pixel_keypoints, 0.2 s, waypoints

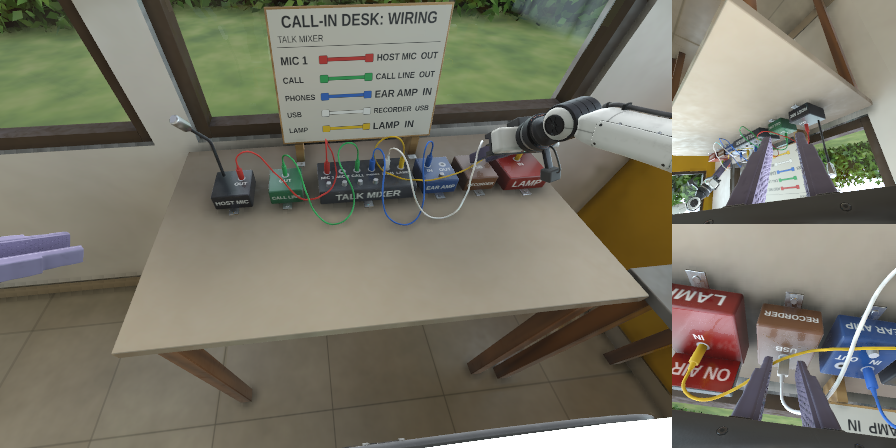R 381 -174 731, -7 1 100, -99 8 -7, 32. L -392 35 403, 48 -14 87, -81 -45 38, 32. Base. Head -6 50. Camera 526, 0 -64 -77

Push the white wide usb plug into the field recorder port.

R709391371674408395654411390 L111571499222522499238548500 E498500
